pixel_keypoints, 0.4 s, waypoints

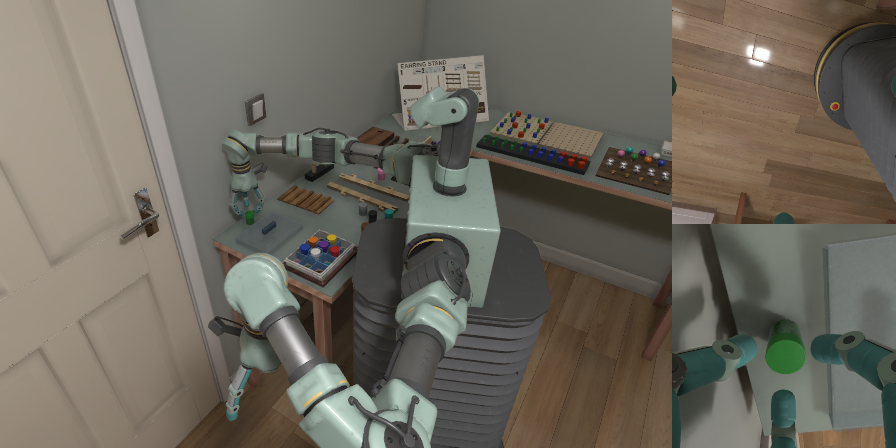R -297 -54 1599, 2 80 60, 31 56 -77, 42, tips 0 -29 146, 25 14 146, -25 14 146. L -106 273 810, 2 80 60, -18 -59 79, 142, tips 0 82 147, 71 -41 147, -71 -41 147. Base. Camera 966, -2 -80 -60

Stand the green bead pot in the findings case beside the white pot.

R408436505411473507414489502t500500500i500500500m501500500 L430668500434681500442802500 B500500500
